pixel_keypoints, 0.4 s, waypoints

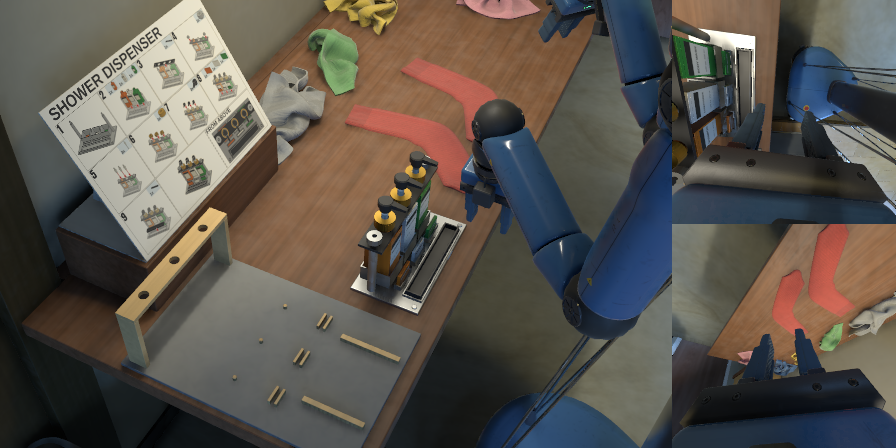R 417 -369 1489, -18 36 92, -92 28 -29, 32. L 266 -10 1358, 9 64 77, 86 35 -39, 52. Base. Camera 1910, 1 -71 -71

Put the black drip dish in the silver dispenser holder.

R745153501727207500704215501 L675341439694427452631386454 B500500500
